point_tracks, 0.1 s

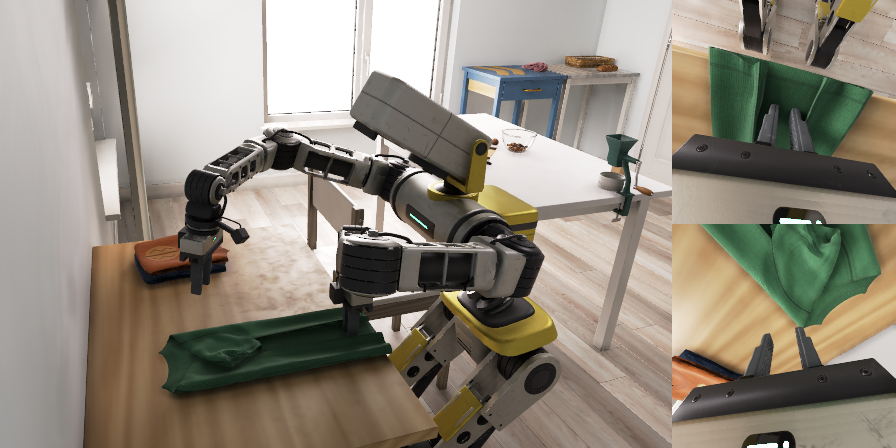R -274 120 1154, -13 91 39, -17 37 -91, 32. L 30 224 1213, -3 91 40, 35 39 -85, 16. Base. Camera 710, 3 -91 -41
0: (202.0, 228.8, 1.107)
1: (204.5, 276.5, 1.178)
2: (194.6, 288.6, 1.131)
10: (351.7, 279.0, 1.164)
11: (352.3, 333.0, 1.197)
12: (346.0, 323.7, 1.228)
base: (0.000, 0.000, 0.000)

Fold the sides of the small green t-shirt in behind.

0: (201.2, 227.7, 1.111)
1: (206.2, 275.4, 1.183)
2: (192.8, 286.7, 1.137)
10: (356.4, 278.6, 1.168)
11: (357.1, 332.5, 1.201)
12: (350.7, 323.2, 1.232)
